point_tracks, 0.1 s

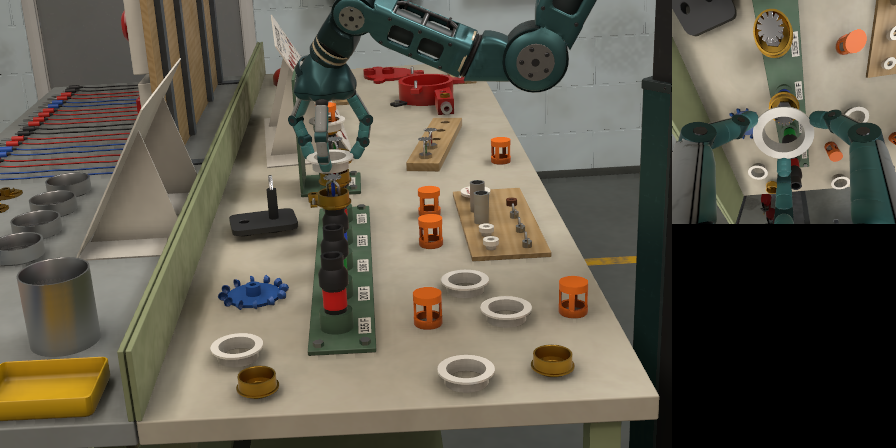R -9 -110 1611, 6 93 35, 78 18 -60, 68, tips 0 -43 152, 37 21 153, -36 21 153. Base. Camera 668, -7 -93 -35
0: (323.9, 77.6, 1.568)
1: (307.5, 149.1, 1.637)
2: (351.1, 156.8, 1.584)
3: (0.000, -0.043, 0.152)
4: (0.037, 0.021, 0.153)
5: (-0.036, 0.021, 0.153)
base: (0.000, 0.000, 0.000)

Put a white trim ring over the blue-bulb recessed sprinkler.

0: (325.7, 88.5, 1.578)
1: (312.8, 159.8, 1.643)
2: (349.1, 166.4, 1.599)
3: (0.000, -0.037, 0.151)
4: (0.031, 0.016, 0.152)
5: (-0.030, 0.016, 0.151)
